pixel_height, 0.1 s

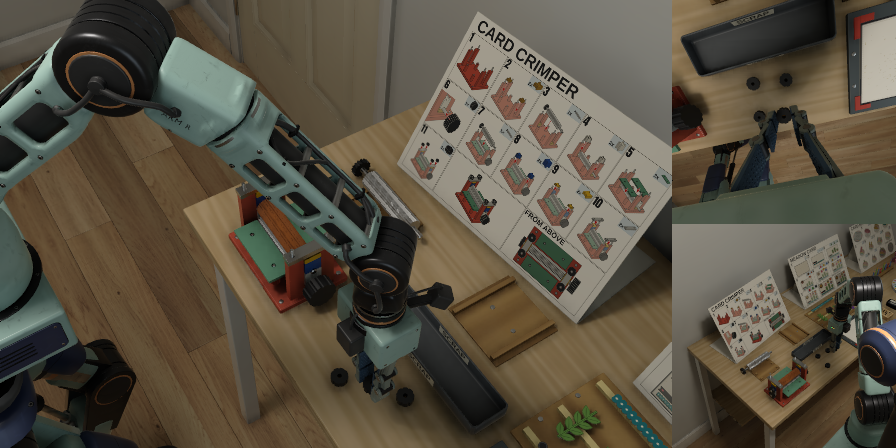R 55 1018 540, 0 100 0, 55 0 -84, 24. Base. Camera 1104, 0 78 62, 100 -1 0

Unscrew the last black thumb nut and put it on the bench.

R372392049499502499476 B500500500
